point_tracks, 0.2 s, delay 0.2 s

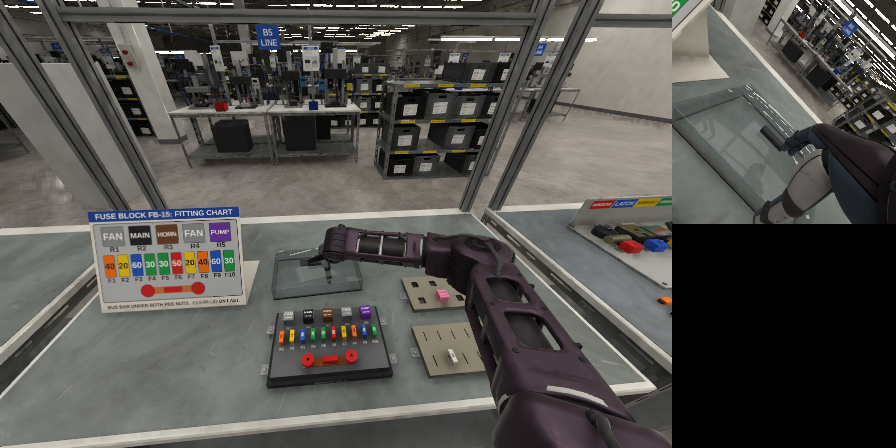R -29 134 670, 0 81 58, -23 -56 79, 73, tips 13 -4 104, 19 80 105, 5 83 105, -8 34 55, -18 33 50. Base. Head -14 35. Camera 605, 0 -81 -58
0: (324.0, 236.4, 0.601)
1: (328.4, 279.6, 0.633)
2: (322.3, 257.1, 0.707)
3: (0.013, -0.004, 0.104)
4: (0.019, 0.080, 0.105)
5: (0.005, 0.083, 0.105)
6: (-0.008, 0.034, 0.055)
7: (-0.018, 0.033, 0.050)
base: (0.000, 0.000, 0.000)
head: (-0.251, 0.619)

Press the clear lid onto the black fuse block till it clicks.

0: (312.9, 225.1, 0.656)
1: (315.7, 261.2, 0.704)
2: (314.5, 248.9, 0.749)
3: (0.013, 0.016, 0.105)
4: (0.020, 0.062, 0.105)
5: (0.005, 0.064, 0.105)
6: (-0.008, 0.034, 0.056)
head: (-0.253, 0.619)
